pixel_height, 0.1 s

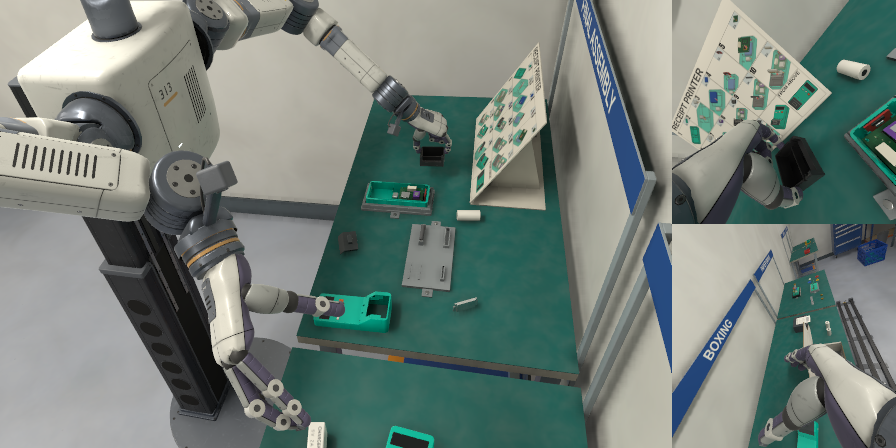R -62 459 299, 81 56 -15, -33 23 -92, 96, tips 15 -12 123, 21 106 124, 4 106 125, -13 107 122, -28 104 102. L 192 878 1233, 8 97 23, -98 4 21, 40, tips 15 -8 125, 15 -83 125, 6 -44 64, -10 -41 57, -21 -40 51. Camera 961, -6 68 73, 100 9 0

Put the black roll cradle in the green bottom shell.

R315359503 L427149090497481502485t501489500i500509500m500499499r500499499l500499499
